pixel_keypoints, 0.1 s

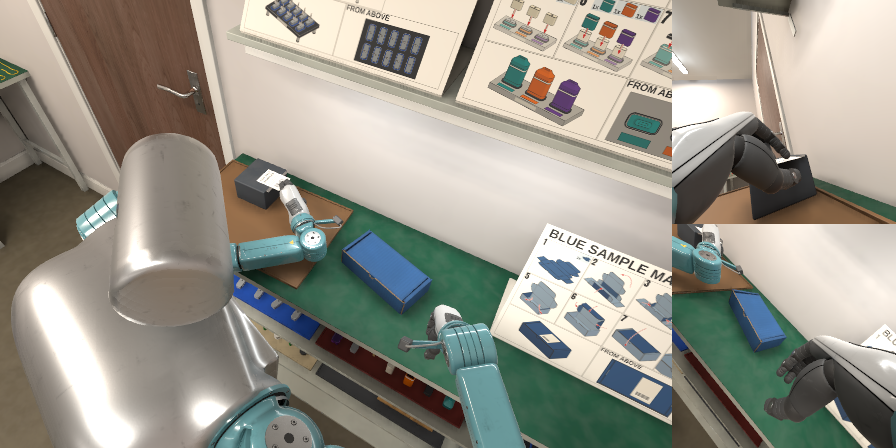R 191 238 823, -13 66 74, 32 -68 66, 35, tips 15 21 124, 21 72 126, 4 72 126. L -128 -103 1190, -14 -35 92, 53 76 37, 10, tips 15 -29 124, 15 -64 125, 6 -44 75. Base. Camera 1741, 3 -66 -75

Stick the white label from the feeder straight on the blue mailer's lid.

R613630500t500500500i500500500m500501500 L452464503454449501451440504t500499500i500501500m500500500
